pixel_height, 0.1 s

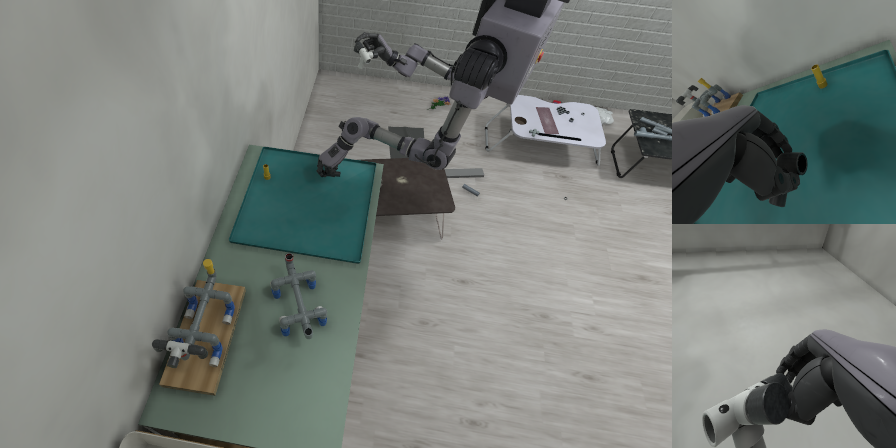R 130 1065 1627, -95 -4 -31, -20 -69 70, 26, tips 11 27 123, 22 70 126, 5 66 127, -12 43 55, -28 40 51. L 9 1328 1187, 0 100 0, 87 0 49, 27, tips 15 -24 124, 22 -64 125, 5 -67 125, -12 -42 56, -28 -40 51. Base. Camera 1428, 2 82 57, 100 -3 0

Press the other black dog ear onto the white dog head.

R359045363500500500485t504519494i500489497m500491497r500500500l500500500 L327170101500500500485t502479494i499508498m500512495r500500500l500500500 B500502500
